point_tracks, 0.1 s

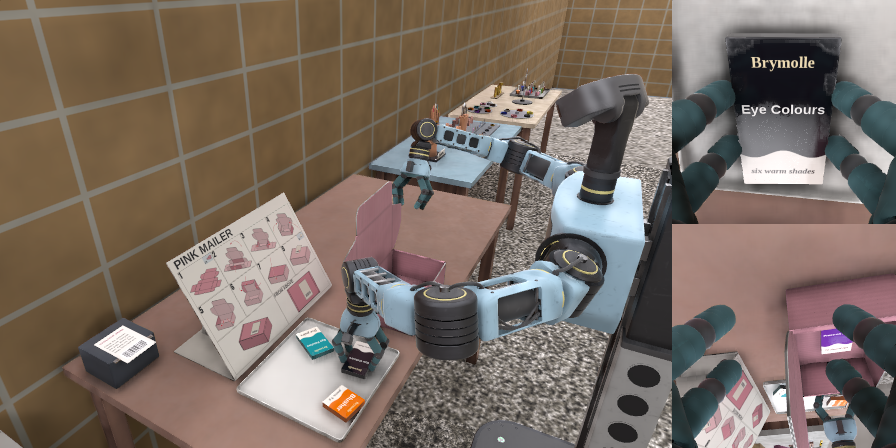R 222 -64 1440, -18 98 11, 80 21 -56, 53, tips 19 -35 131, 19 35 131, -19 34 131, -19 -35 131. L 55 302 1085, 2 89 45, -92 -16 36, 51, tips 19 33 131, 19 -34 131, -19 -34 131, -19 33 131. Base. Camera 789, -2 -89 -46
0: (416.1, 162.7, 1.427)
1: (397.7, 199.8, 1.460)
2: (419.3, 204.2, 1.419)
3: (0.019, -0.035, 0.131)
4: (0.019, 0.035, 0.131)
5: (-0.019, 0.034, 0.131)
6: (-0.019, -0.035, 0.131)
10: (359.5, 312.9, 1.031)
11: (344.9, 351.3, 1.097)
12: (374.0, 359.4, 1.072)
13: (0.019, 0.033, 0.131)
14: (0.019, -0.034, 0.131)
15: (-0.019, -0.034, 0.131)
16: (-0.019, 0.033, 0.131)
base: (0.000, 0.000, 0.000)

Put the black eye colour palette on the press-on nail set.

0: (416.1, 162.7, 1.427)
1: (397.7, 199.7, 1.461)
2: (419.3, 204.2, 1.420)
5: (-0.019, 0.035, 0.131)
6: (-0.019, -0.034, 0.131)
10: (361.5, 293.4, 1.017)
11: (349.6, 334.3, 1.081)
12: (372.9, 340.5, 1.061)
13: (0.019, 0.025, 0.130)
14: (0.019, -0.021, 0.129)
15: (-0.019, -0.021, 0.128)
16: (-0.019, 0.021, 0.128)
